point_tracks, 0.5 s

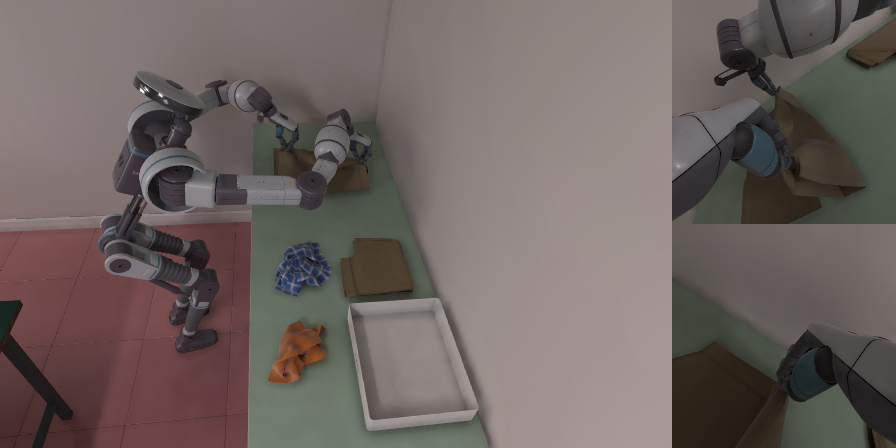R 111 -319 2134, -6 73 68, 99 -4 14, 0, tips 22 56 150, 30 68 153, 6 68 153. L -226 -362 2034, -7 73 68, -99 3 -14, 0, tips 22 -51 152, 29 -68 154, 6 -64 153. Base. Camera 1371, 6 -72 -69
0: (360.4, 135.9, 2.052)
1: (355.8, 157.3, 2.132)
2: (359.9, 157.2, 2.135)
3: (0.022, 0.056, 0.150)
4: (0.030, 0.068, 0.153)
5: (0.006, 0.068, 0.153)
10: (286.0, 121.6, 1.952)
11: (283.9, 144.6, 2.033)
12: (288.2, 144.5, 2.035)
13: (0.022, -0.051, 0.152)
14: (0.029, -0.068, 0.154)
15: (0.006, -0.064, 0.153)
base: (0.000, 0.000, 0.000)

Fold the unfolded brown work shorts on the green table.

0: (359.2, 133.1, 2.073)
1: (354.7, 154.4, 2.154)
2: (358.7, 154.3, 2.157)
3: (0.024, 0.069, 0.144)
4: (0.029, 0.056, 0.148)
5: (0.007, 0.064, 0.151)
10: (285.7, 117.2, 1.989)
11: (283.6, 139.9, 2.070)
12: (287.9, 139.9, 2.072)
13: (0.024, -0.069, 0.144)
14: (0.029, -0.053, 0.148)
15: (0.006, -0.059, 0.151)
